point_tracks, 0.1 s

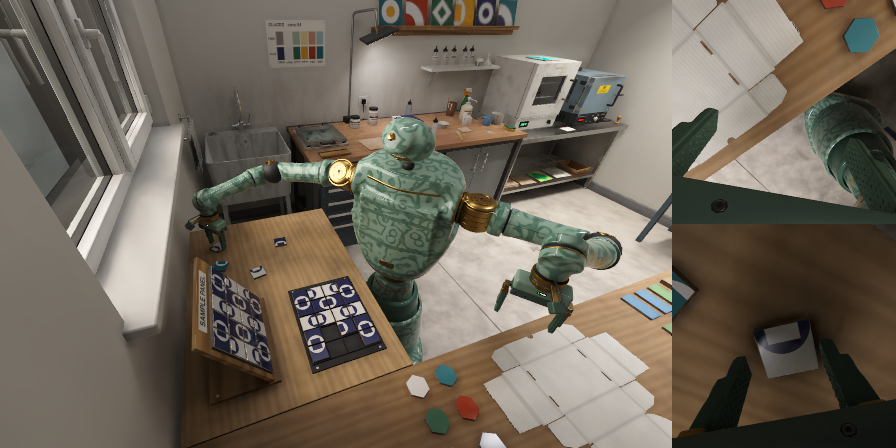R -495 79 1257, -1 81 59, -88 -29 38, 61. L 468 230 748, -2 81 59, -86 -31 40, 110. Base. Camera 847, 2 -81 -59
0: (209.8, 218.3, 1.187)
1: (223.6, 244.9, 1.242)
2: (209.6, 238.9, 1.273)
10: (543.7, 281.9, 0.677)
11: (495.1, 304.2, 0.775)
12: (553.3, 327.1, 0.722)
base: (0.000, 0.000, 0.000)

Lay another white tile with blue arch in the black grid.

0: (209.5, 218.6, 1.187)
1: (223.4, 245.0, 1.243)
2: (209.2, 239.0, 1.273)
10: (543.9, 282.1, 0.677)
11: (495.3, 304.3, 0.775)
12: (553.5, 327.2, 0.722)
